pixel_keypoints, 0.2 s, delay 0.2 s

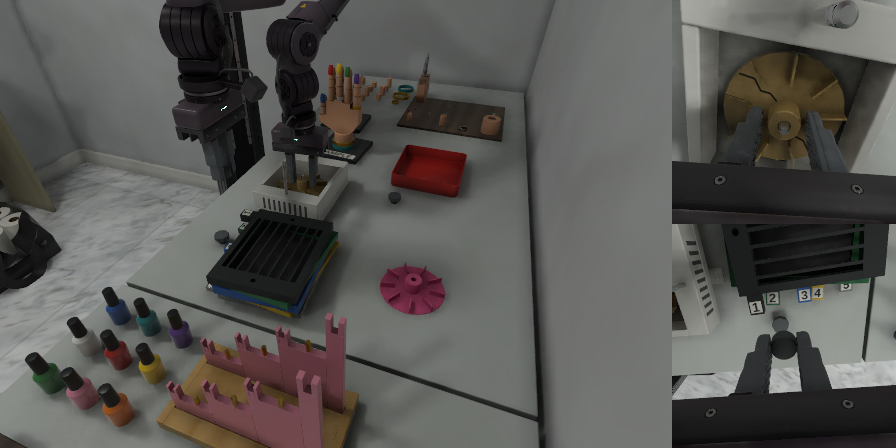R -187 -91 629, 0 79 62, -35 58 -74, 21. L -74 -102 853, 0 78 62, -96 -16 21, 36. Base. Camera 495, 0 -79 -61

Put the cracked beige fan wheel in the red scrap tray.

R372309500391412488384420512 L463357500462431496470433505 B500500500
